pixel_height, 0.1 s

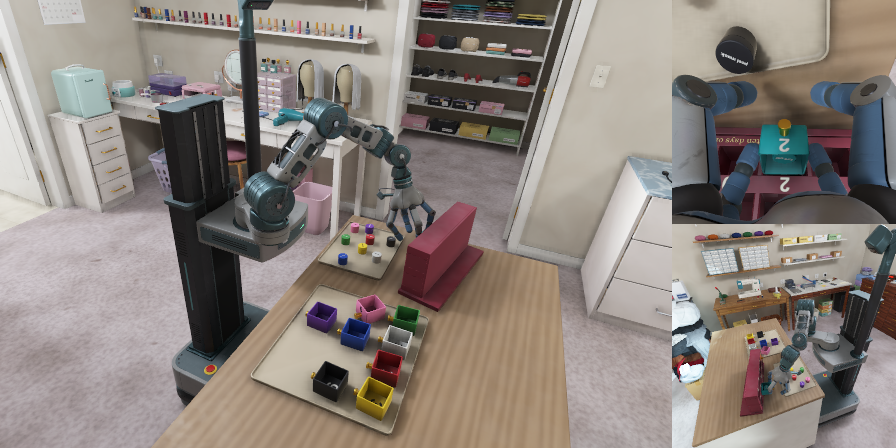R 291 684 1154, 30 93 -22, 95 -25 20, 78, tips 0 -48 157, 48 0 158, 0 49 157, -49 0 158. Base. Camera 744, 2 50 87, 100 -5 0

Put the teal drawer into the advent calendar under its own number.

R414232059501500501485t500500500i499500500m500484496r518500496
